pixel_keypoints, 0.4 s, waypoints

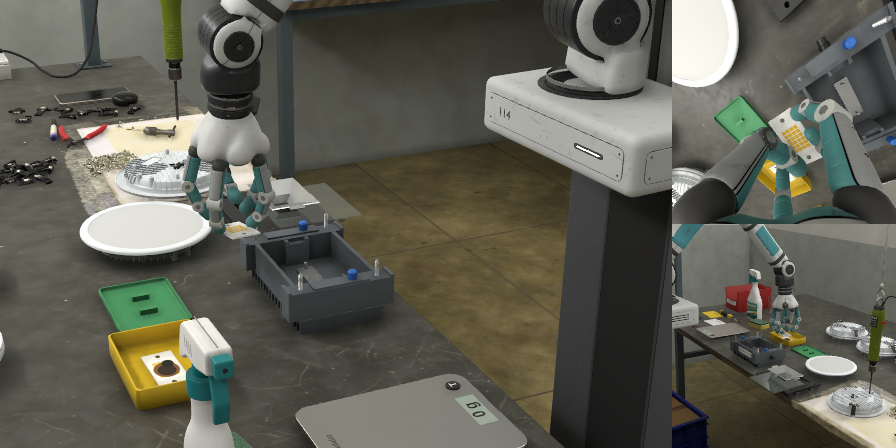R -147 -19 1547, -5 87 49, 39 47 -79, 50, tips 0 26 107, 25 -8 146, 22 28 149, -24 29 150, -26 -8 147. Camera 716, 0 -92 -39

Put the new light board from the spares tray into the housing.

R475375505462469506476501516t500500500i501499501m493499499r506498499l500500500
